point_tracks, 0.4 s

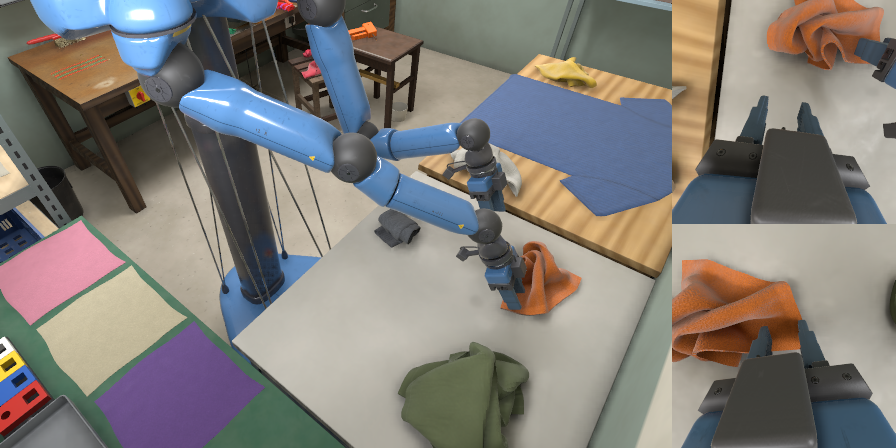R 423 171 1027, 49 74 45, -43 66 -61, 40. L 408 -29 1123, 39 81 44, -62 58 -53, 44. Base. Camera 1047, -3 -69 -72
0: (498.2, 259.5, 0.973)
1: (517.0, 286.0, 1.045)
2: (512.4, 305.4, 1.009)
10: (482.6, 171.7, 1.069)
11: (488.3, 219.1, 1.106)
12: (498.8, 204.9, 1.139)
base: (0.000, 0.000, 0.000)

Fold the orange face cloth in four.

0: (497.4, 260.1, 0.975)
1: (516.2, 286.5, 1.048)
2: (511.6, 305.8, 1.011)
10: (482.7, 171.7, 1.069)
11: (488.3, 219.1, 1.106)
12: (498.8, 204.9, 1.140)
